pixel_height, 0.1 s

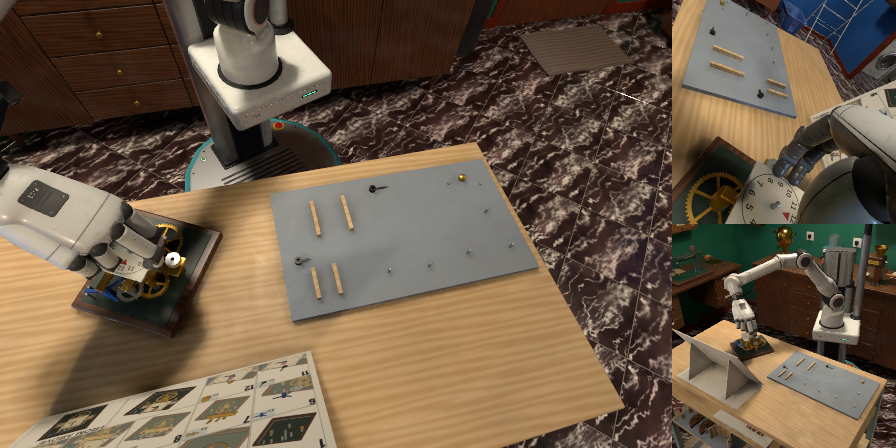R -312 548 255, 0 100 1, 96 0 -27, 61, tips 21 27 176, 34 107 178, 9 110 178, -14 61 80, -31 60 72. Base. Camera 661, 4 87 49, 100 -5 0

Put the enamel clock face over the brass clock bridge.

R127247108500500500485t501509499i500498500m500496499r500500500l501499500 B500500500
